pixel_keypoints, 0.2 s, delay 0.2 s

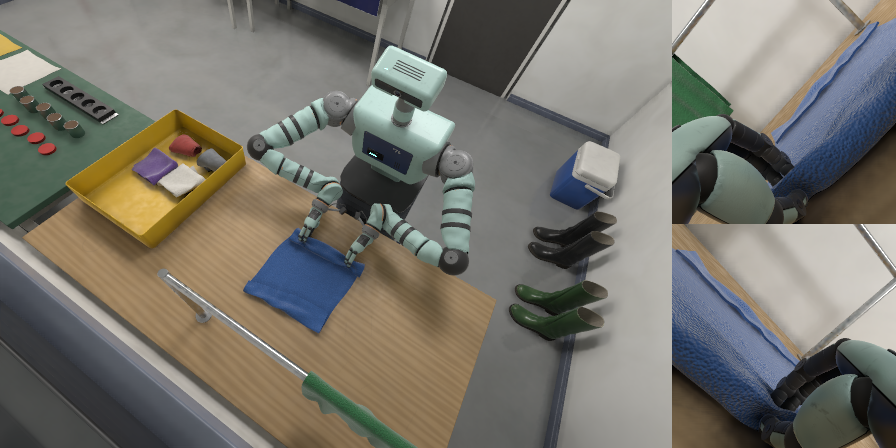R -110 52 1145, -34 78 53, -43 37 -82, 10, tips 14 32 102, 17 52 104, 4 56 104. L 49 134 1115, -33 78 53, 43 -38 82, 10, tips 14 -33 101, 17 -54 104, 4 -57 104. Base. Camera 1832, 10 -52 -85

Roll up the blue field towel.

R480481509469520496467522503t500508498i500493499m500496499 L526515508513554495511557502t500495499i500507499m500504500 B500500500
